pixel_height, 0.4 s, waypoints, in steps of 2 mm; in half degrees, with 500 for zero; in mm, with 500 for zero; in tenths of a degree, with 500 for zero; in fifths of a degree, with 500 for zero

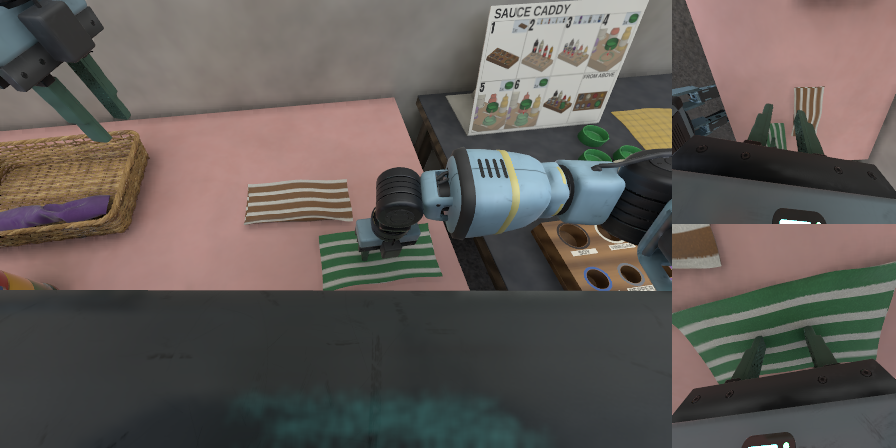R 95 539 236, 0 100 0, 99 0 14, 55. L -275 211 266, 0 100 0, 16 0 99, 31. Base. Head 0 60. Camera 1353, 0 87 50, 100 0 0

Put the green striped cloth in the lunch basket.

R378253405499501500494 L105118571 B500500500
